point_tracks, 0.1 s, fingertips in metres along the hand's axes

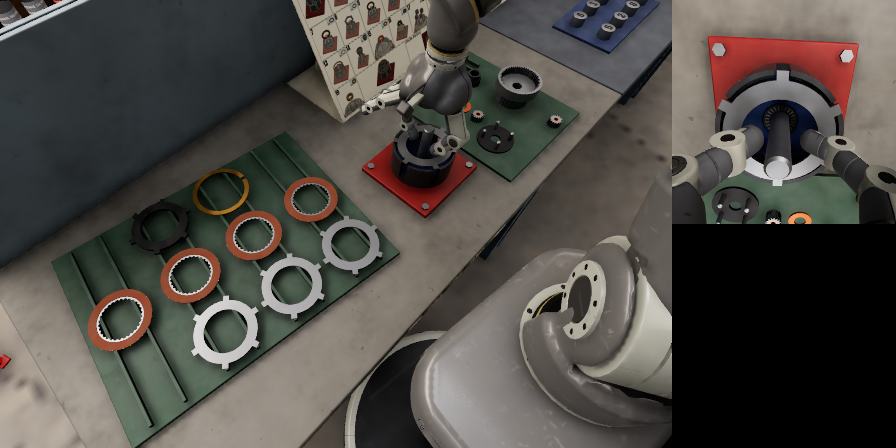R 168 -162 759, 2 51 86, -70 -61 37, 32, tips 0 -30 174, 30 125 157, 0 25 176, -30 125 157. Base. Camera 670, -2 -50 -86
0: (436.2, 86.8, 0.656)
1: (434.5, 144.8, 0.750)
2: (412.9, 130.4, 0.769)
3 thumb: (0.000, -0.030, 0.174)
4 index: (0.030, 0.125, 0.157)
5 middle: (0.000, 0.025, 0.176)
6 ring: (-0.030, 0.125, 0.157)
base: (0.000, 0.000, 0.000)

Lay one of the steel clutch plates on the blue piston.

0: (435.4, 90.2, 0.662)
1: (454.1, 161.0, 0.738)
2: (394.0, 120.5, 0.792)
3 thumb: (0.000, -0.070, 0.176)
5 middle: (0.000, 0.079, 0.176)
